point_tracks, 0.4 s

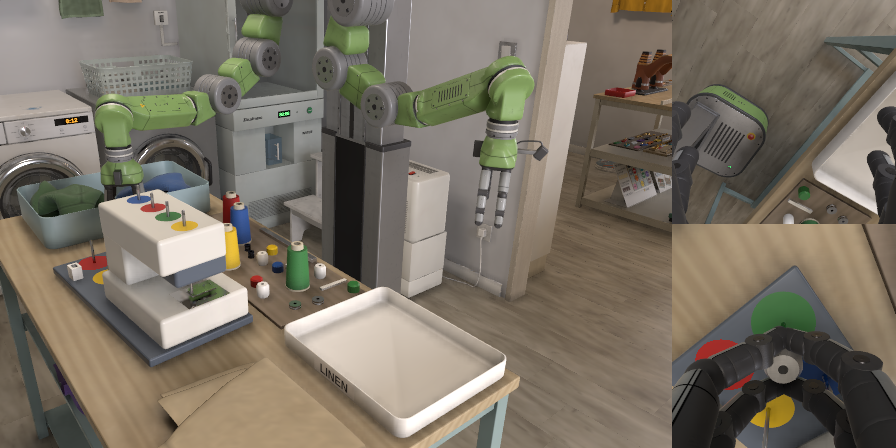R -504 -14 1394, -2 92 39, 99 -4 13, 0, tips 20 -2 146, 18 4 146, -18 2 144, -18 -4 145. L 319 -35 1176, -1 92 39, -31 37 -87, 126, tips 18 74 147, 18 -74 147, -18 -74 147, -18 74 147. Base. Camera 1422, 1 -92 -39
0: (120.8, 169.9, 1.347)
1: (123.0, 217.4, 1.392)
2: (131.5, 217.1, 1.395)
3: (0.020, -0.002, 0.146)
4: (0.018, 0.004, 0.146)
5: (-0.018, 0.002, 0.144)
6: (-0.018, -0.004, 0.145)
10: (498.2, 149.2, 1.129)
11: (487.8, 219.0, 1.113)
12: (493.4, 194.4, 1.240)
13: (0.018, 0.074, 0.147)
14: (0.018, -0.074, 0.147)
15: (-0.018, -0.074, 0.147)
16: (-0.018, 0.074, 0.147)
base: (0.000, 0.000, 0.000)

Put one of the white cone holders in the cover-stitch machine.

0: (121.3, 173.1, 1.350)
1: (123.4, 220.4, 1.395)
2: (131.9, 220.1, 1.398)
3: (0.019, 0.009, 0.140)
4: (0.018, -0.016, 0.136)
5: (-0.018, -0.012, 0.137)
6: (-0.018, 0.012, 0.137)
10: (498.2, 149.2, 1.129)
11: (487.8, 219.0, 1.112)
12: (493.3, 194.5, 1.240)
